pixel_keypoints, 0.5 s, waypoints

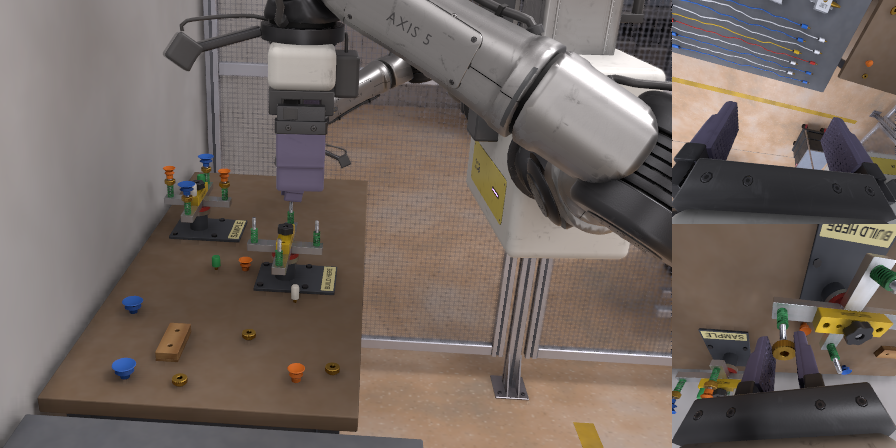R -97 -68 1598, -20 91 35, 26 40 -88, 24. L -32 -60 648, -4 92 40, -4 -40 92, 94. Base. Camera 1592, 4 -92 -40

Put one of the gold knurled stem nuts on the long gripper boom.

R465391507453461509458475504 L466192500
